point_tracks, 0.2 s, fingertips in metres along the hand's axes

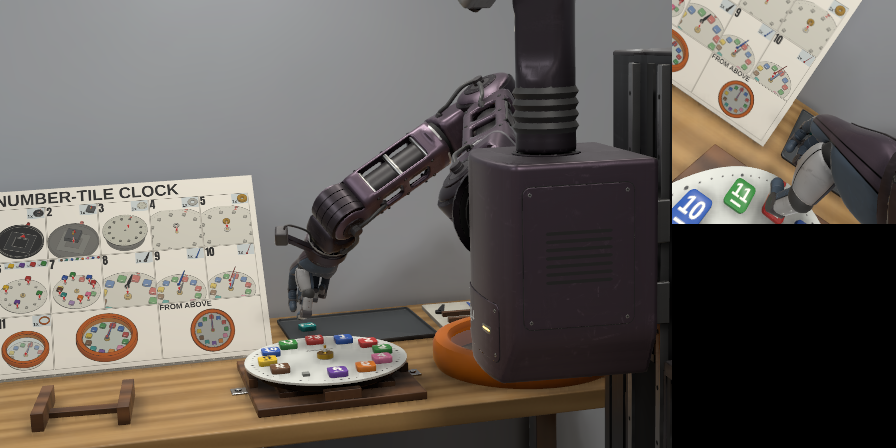R -60 139 1683, -17 98 11, -25 -15 96, 20, tips 11 16 93, 14 61 91, 6 36 62, -9 34 55, -18 33 50. Base. Camera 1276, -4 -98 -17
0: (308.5, 237.1, 1.670)
1: (298.0, 318.3, 1.664)
2: (292.3, 312.1, 1.702)
3 thumb: (0.011, 0.016, 0.093)
4 index: (0.014, 0.061, 0.091)
5 middle: (0.006, 0.036, 0.062)
6 ring: (-0.009, 0.034, 0.055)
7 little: (-0.018, 0.033, 0.050)
base: (0.000, 0.000, 0.000)

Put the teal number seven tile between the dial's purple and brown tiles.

0: (320.4, 226.2, 1.714)
1: (315.2, 305.6, 1.710)
2: (308.9, 300.2, 1.747)
3 thumb: (0.014, 0.018, 0.091)
